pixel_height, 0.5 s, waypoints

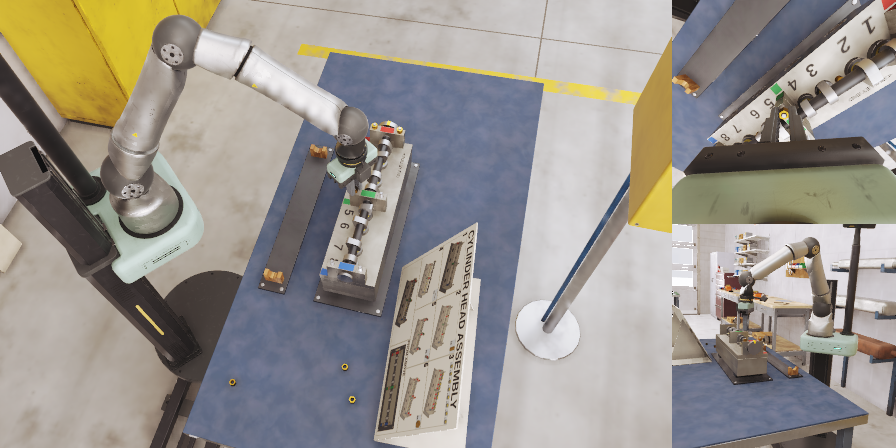R -42 1168 784, 0 100 0, 76 0 65, 12. Base. Camera 1347, -6 86 51, 100 7 0

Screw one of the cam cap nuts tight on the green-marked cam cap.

R353187179499632499488 B500500500
